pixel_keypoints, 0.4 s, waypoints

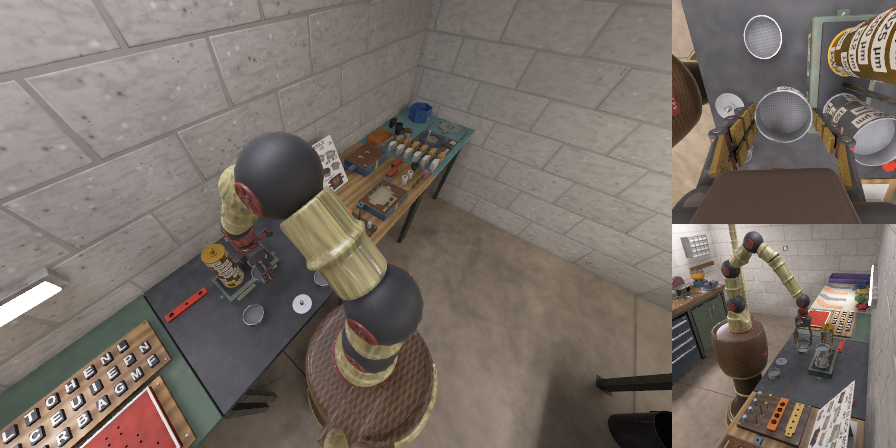R -283 175 855, 0 62 78, -77 -50 40, 79. Base. Camera 961, 0 -62 -79

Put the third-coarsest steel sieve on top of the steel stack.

R405505479424543484409524479 B500500500
